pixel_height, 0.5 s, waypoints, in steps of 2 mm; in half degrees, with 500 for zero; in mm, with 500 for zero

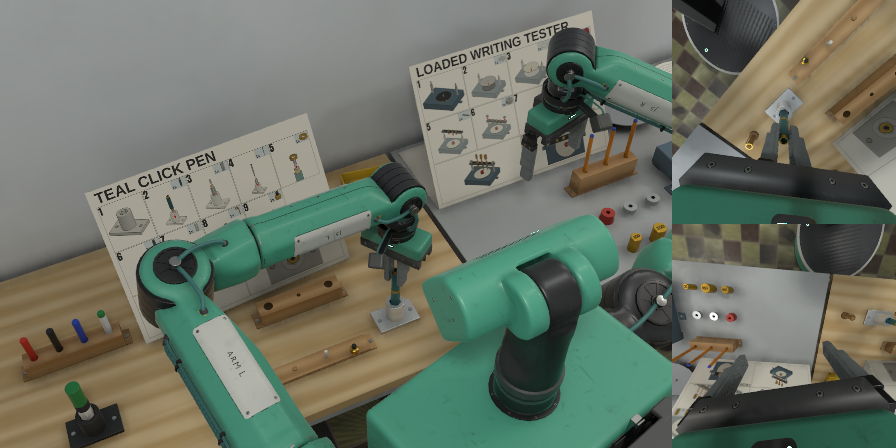R 323 965 1011, 0 100 0, -79 0 -61, 110. L 47 1090 859, -1 100 0, -85 -1 53, 14. Camera 2035, -4 74 67, 100 5 0

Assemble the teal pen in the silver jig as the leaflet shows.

R550156535500500500500 L394275472500500500515
